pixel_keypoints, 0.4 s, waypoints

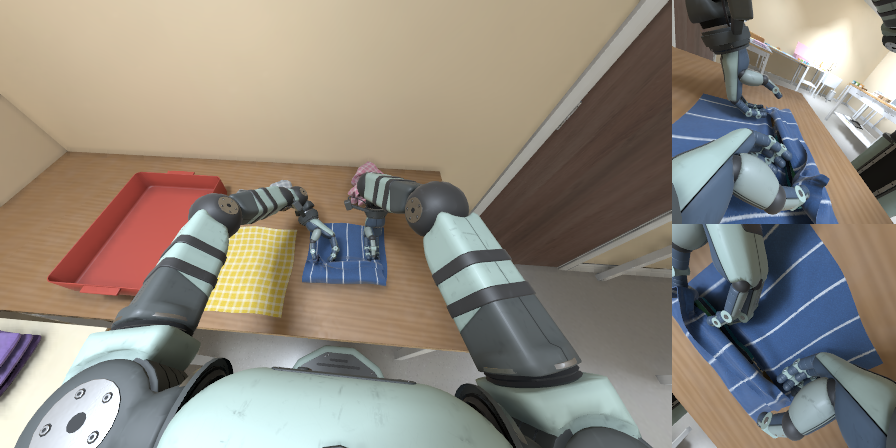R 104 91 660, 2 96 -29, -1 29 96, 40, tips 13 13 104, 18 65 105, 3 66 105, -11 66 102. L -39 97 661, -7 97 -25, -97 -13 -21, 35, tips 13 -16 104, 18 -63 106, 4 -63 105, -11 -63 102. Base. Head 5 55. Camera 642, 0 -57 -82

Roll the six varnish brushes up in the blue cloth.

R532484489537540489533544503t499499500i500500500m500500500r500500500 L489486506476542505497545508t500500500i500500499m499500500r500500500
